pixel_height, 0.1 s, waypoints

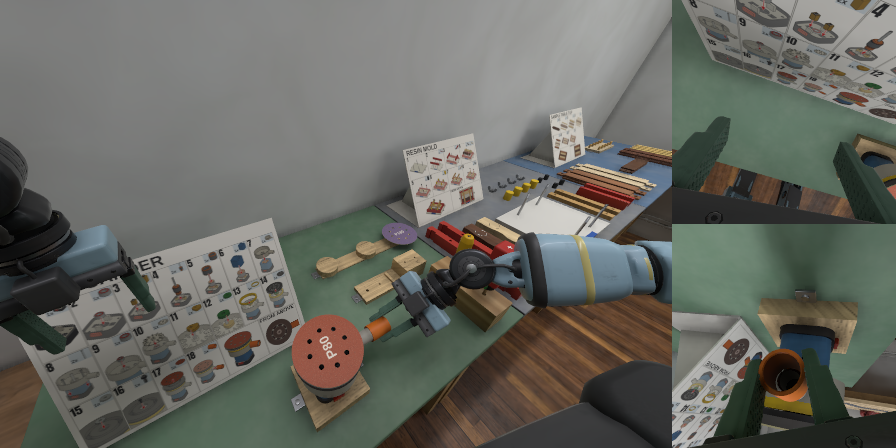R 93 461 267, -73 67 -15, 47 33 -82, 30. L -306 288 177, 0 100 -1, 79 0 61, 85. Base. Head -16 36. Camera 567, 0 59 80, 100 0 0

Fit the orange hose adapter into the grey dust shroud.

R373331106500500500488 L104319279 B500500500 E503501
